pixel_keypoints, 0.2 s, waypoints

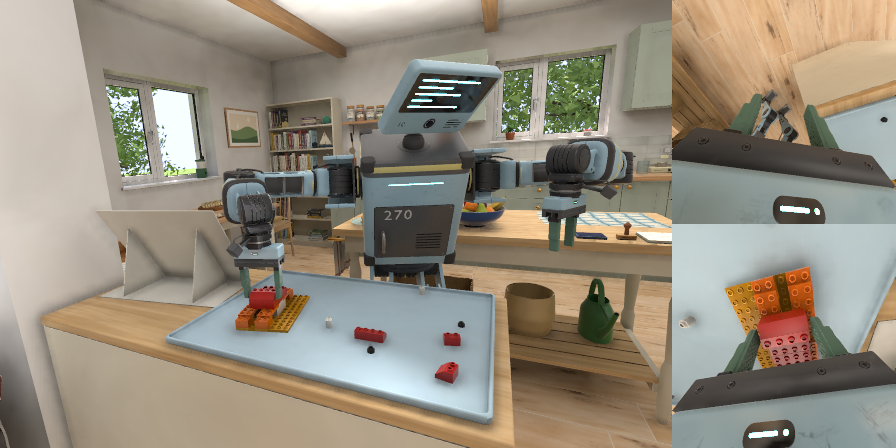R -179 169 854, 5 98 20, -98 1 19, 71. L 562 49 866, 6 98 20, -85 15 -50, 60. Base. Camera 407, -5 -98 -21

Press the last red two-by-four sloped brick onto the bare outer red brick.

R422529500443600500412599499 B500500500
